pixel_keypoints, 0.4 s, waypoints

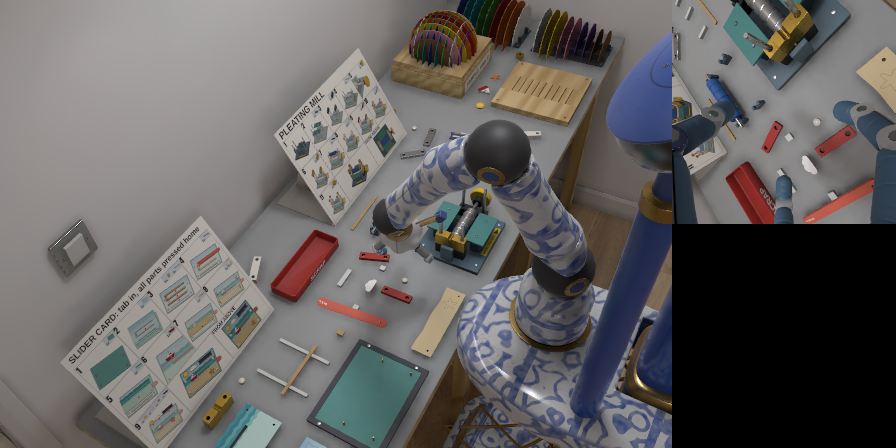R 164 41 1497, 22 22 95, -20 96 -17, 100, tips 0 -58 147, 50 29 147, -50 29 147. Base. Camera 1290, -9 -67 -73

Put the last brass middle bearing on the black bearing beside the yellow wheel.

R516564463514539470521615466t500500500i500500500m500500500 B500500500
